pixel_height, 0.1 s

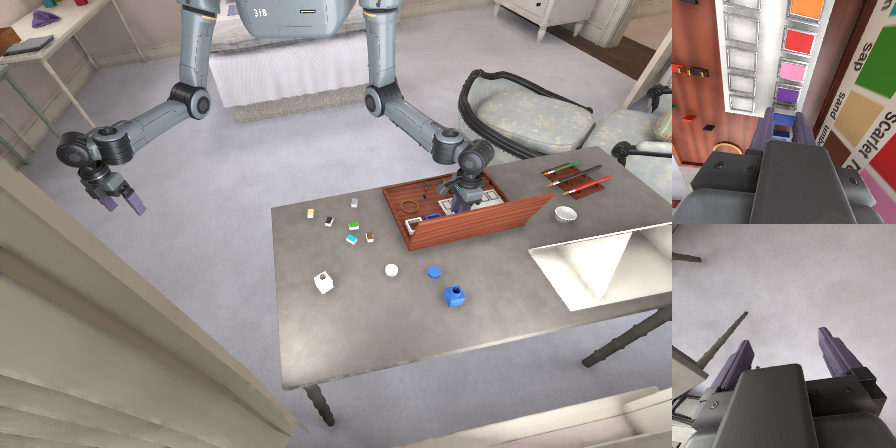R -682 622 649, 0 100 0, -97 0 23, 94. L 310 735 654, 0 100 0, 20 0 -98, 29. Base. Camera 789, -7 75 65, 100 9 0

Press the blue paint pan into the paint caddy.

R125207167 L457212051500500500490 B500500500
